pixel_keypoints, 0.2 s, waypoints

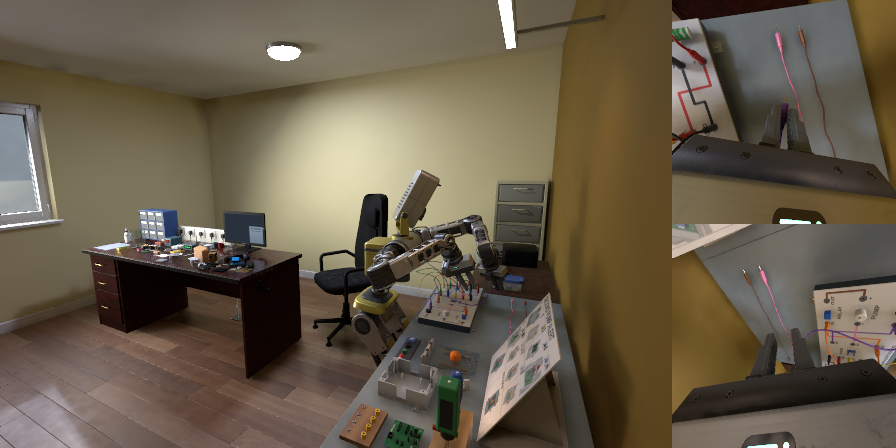R 509 235 1298, 53 82 20, -74 35 57, 22. L 734 286 1537, 45 82 35, 54 6 -84, 11. Base. Camera 671, -2 -99 -17

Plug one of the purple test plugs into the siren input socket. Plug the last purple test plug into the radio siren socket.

R617553500637589500627593500 L652548512660583501657583495 B500500500
